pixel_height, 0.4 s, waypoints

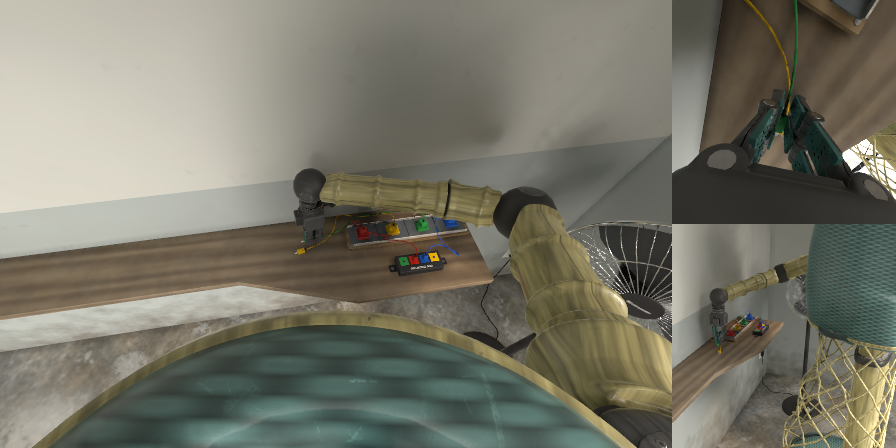R -72 794 518, -3 100 -1, 30 0 -95, 12. Head 1 55. Camera 847, 0 81 58, 100 0 0

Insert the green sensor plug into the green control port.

R329219155517474467488 E501500
